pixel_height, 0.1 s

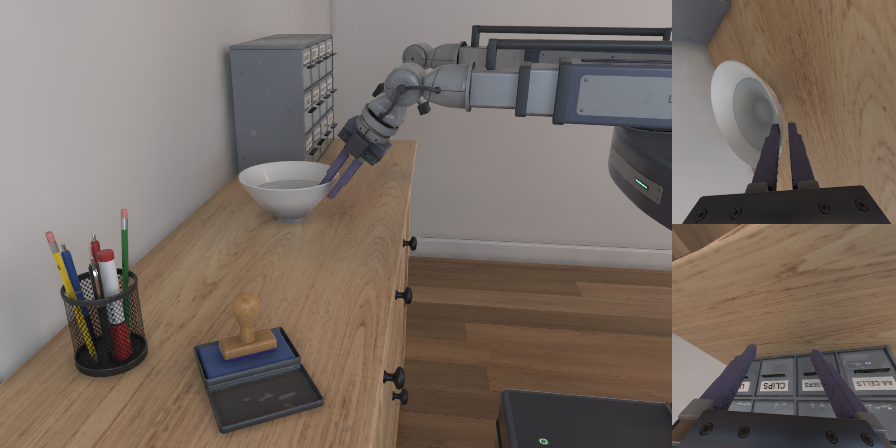R 72 331 1459, -49 82 29, -51 0 -86, 80. L -16 327 1015, -54 81 25, 74 59 -33, 12. Camera 398, 0 36 93, 100 1 0

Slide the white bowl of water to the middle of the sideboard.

R365134068 L330190072500498500490
